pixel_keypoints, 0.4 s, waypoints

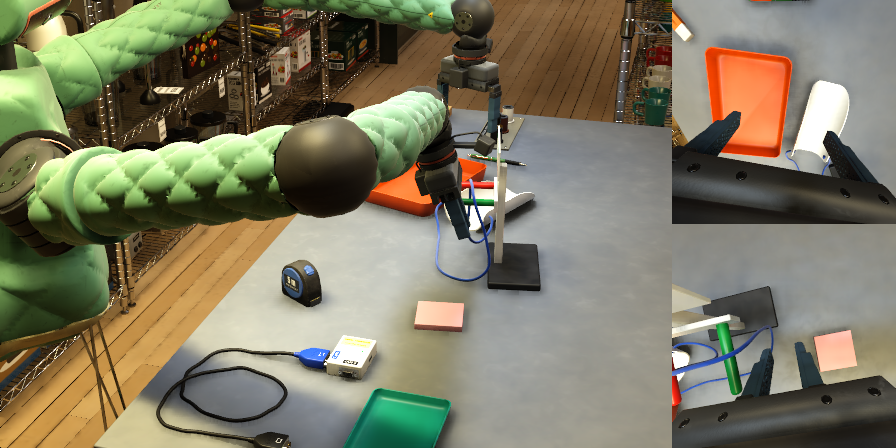R 210 4 1735, 36 86 36, -13 43 -89, 30. L 263 -210 2096, 2 91 42, 74 28 -62, 110. Camera 871, -2 -90 -43

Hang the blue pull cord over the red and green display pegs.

R586377488610462491609485486 L632257500656354500604333500
